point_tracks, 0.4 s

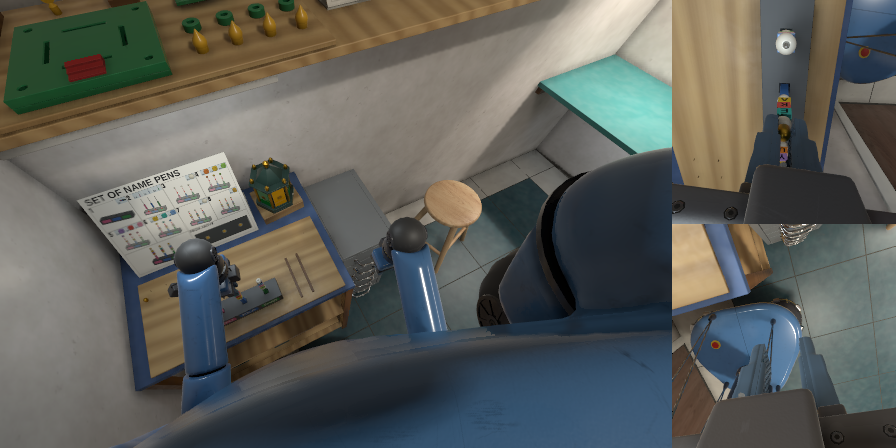R 134 116 773, -4 42 91, 94 -30 18, 28. L -281 176 770, 1 49 87, 30 83 -47, 12. Base. Camera 927, 0 -50 -87
0: (394.3, 251.4, 0.664)
1: (376.4, 268.8, 0.769)
2: (392.3, 263.0, 0.778)
10: (214.3, 273.2, 0.665)
11: (231.7, 293.9, 0.762)
12: (230.2, 282.9, 0.777)
base: (0.000, 0.000, 0.000)

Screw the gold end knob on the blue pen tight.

0: (394.2, 251.4, 0.665)
1: (376.3, 268.8, 0.769)
2: (392.2, 262.9, 0.778)
10: (214.7, 273.0, 0.667)
11: (227.1, 292.6, 0.765)
12: (234.9, 284.2, 0.777)
